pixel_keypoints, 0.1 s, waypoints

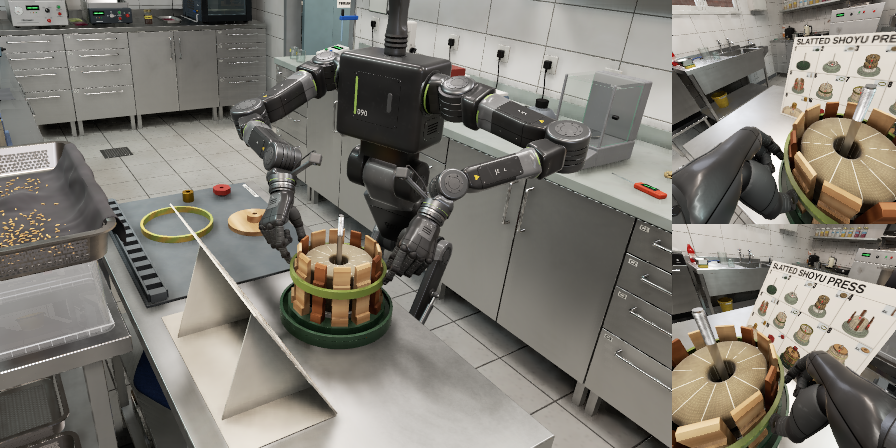R -86 60 1239, 39 90 18, -48 37 -80, 29, tips 12 18 124, 13 80 125, 6 44 72, -10 41 64, -21 39 58. L 109 98 1184, -54 73 43, 14 -43 89, 28, tips 11 -18 124, 13 -79 125, 6 -43 73, -10 -41 65, -21 -39 59. Base. Camera 741, 5 -89 -45

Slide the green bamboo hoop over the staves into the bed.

R440493514467558512458571516t503501500i502496500m500500500r500500499l500500499 L580535518547584516545600522t504500501i502503500m500500500r500500500l500500499 B500500500
